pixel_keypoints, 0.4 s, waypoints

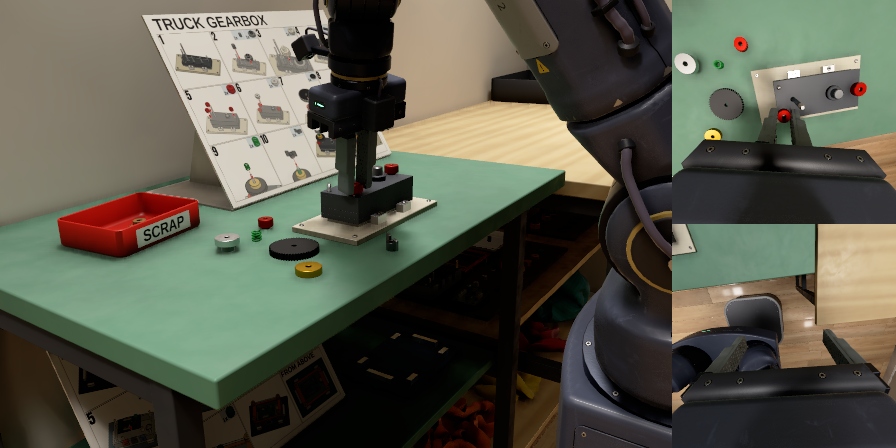R 384 -259 911, 3 95 31, 62 -26 74, 110. L 23 -53 798, -2 87 49, 76 -31 57, 18. Camera 263, -3 -95 -31

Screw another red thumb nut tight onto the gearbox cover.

R784109500760223500789216500 L521291500533426507503444494
